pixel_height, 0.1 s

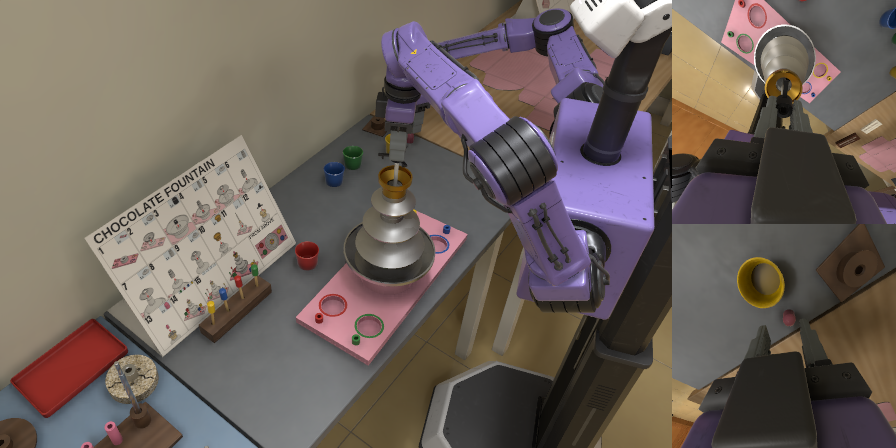R 214 1045 1458, -1 100 -1, -41 1 91, 44. L 116 731 937, 0 100 0, 18 0 98, 22. Base. Camera 1116, 0 71 71, 100 0 0

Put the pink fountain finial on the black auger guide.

R410125057501499499500 L397148384500500500490 B500500500
